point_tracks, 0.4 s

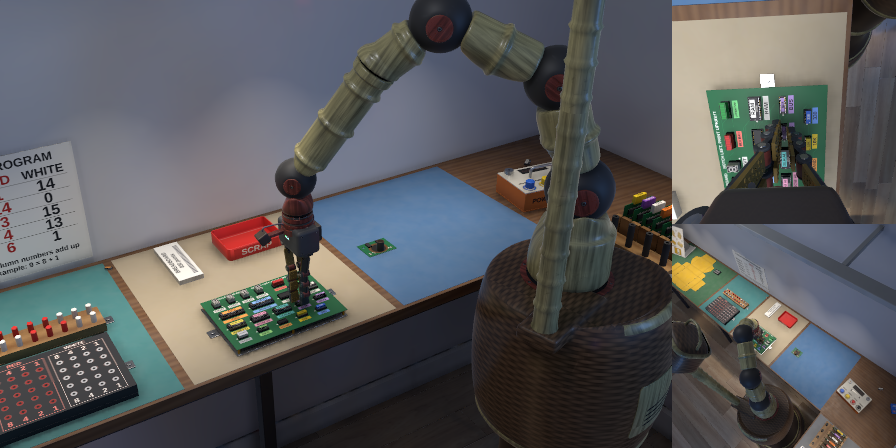R -74 151 1670, 2 87 49, 52 41 -75, 9. Base. Camera 990, -1 -87 -49
0: (298.2, 245.4, 1.611)
1: (297.3, 289.9, 1.681)
2: (303.9, 296.5, 1.659)
base: (0.000, 0.000, 0.000)

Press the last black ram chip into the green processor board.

0: (298.4, 241.5, 1.607)
1: (296.8, 285.5, 1.680)
2: (304.9, 293.5, 1.653)
